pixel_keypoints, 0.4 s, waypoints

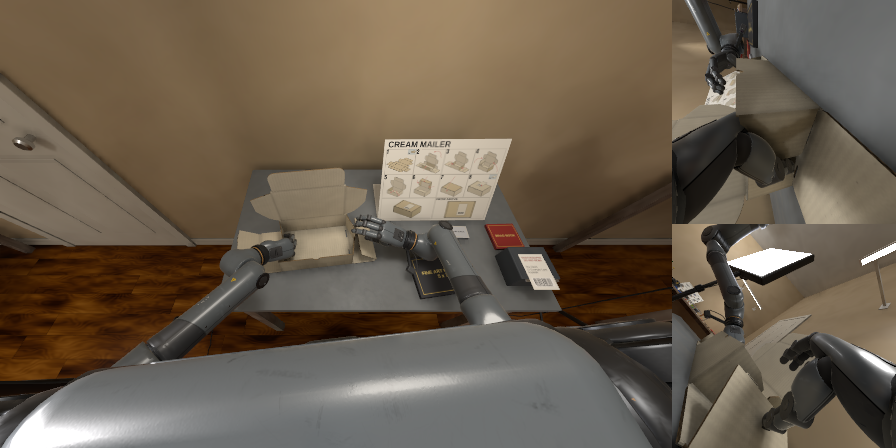R 89 31 754, -80 -9 59, -51 -40 -76, 74, tips 16 0 123, 27 90 125, 6 90 125, -16 90 121. L -180 71 806, -10 -25 96, -99 8 -8, 0, tips 17 -37 123, 24 -52 125, 6 -50 124, -13 -49 119. Base. Head -6 58. Camera 1523, 0 -53 -85

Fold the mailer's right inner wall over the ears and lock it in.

R548511504522513509507504494t502495500i500505500m500505500r500504500 L445550508445530506453529507t504473488i499517491m500506497r500500500 B500500500
